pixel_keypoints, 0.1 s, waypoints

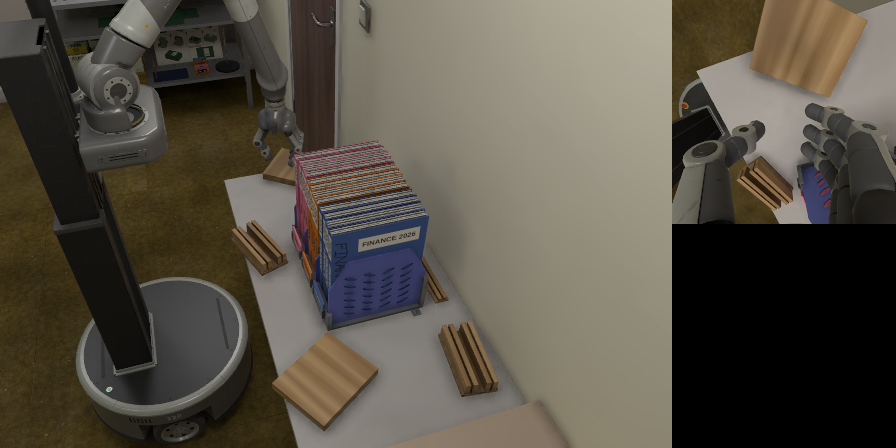R -177 -221 1769, 1 72 69, 100 3 -4, 51, tips 0 -38 176, 30 36 179, 0 37 178, -30 37 178. Base. Camera 1181, 1 -74 -67

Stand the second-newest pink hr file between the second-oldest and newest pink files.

R444345509433395507459391512t500500500i500500500m500500501r500499500 B500500500
